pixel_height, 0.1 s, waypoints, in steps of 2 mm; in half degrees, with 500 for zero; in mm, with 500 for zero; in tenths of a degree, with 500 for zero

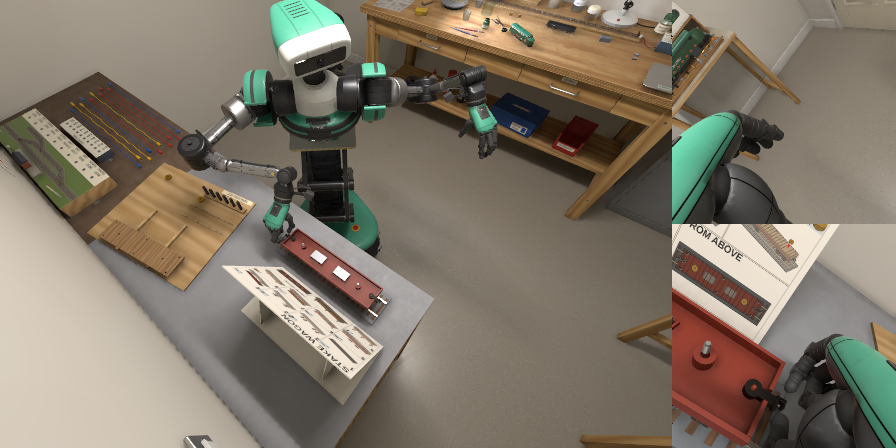R -227 933 564, 9 99 -11, -58 -4 -82, 12, tips 18 28 107, 17 65 107, 7 44 72, -10 41 61, -22 40 56. L 433 797 837, 0 100 0, -44 -1 90, 96, tips 15 12 123, 21 -106 124, 4 -106 125, -13 -107 122, -28 -104 102. Base. Camera 1826, -5 84 55, 100 5 0

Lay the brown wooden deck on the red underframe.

R284233454501500501501i500500500m500500501r500500503l500500502 L471144515500501500500 B500500500
